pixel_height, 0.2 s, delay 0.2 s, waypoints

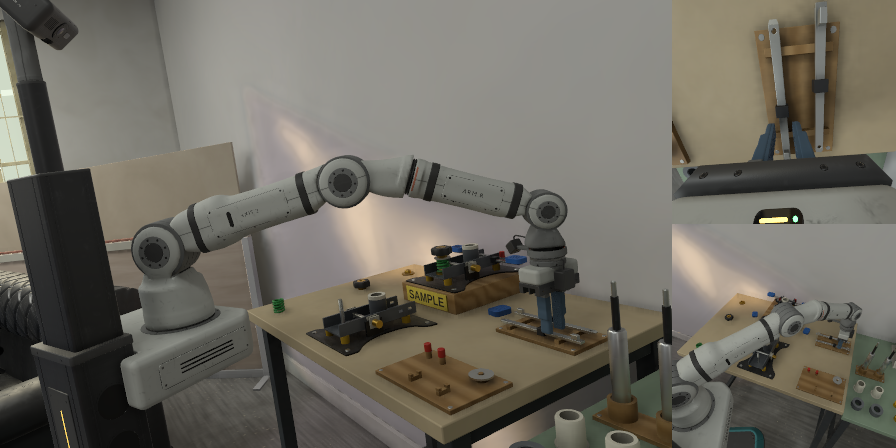R 365 379 963, 0 100 0, 88 0 48, 24. Base. Camera 417, -2 13 99, 99 14 0

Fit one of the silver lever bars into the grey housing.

R553330025500499500476
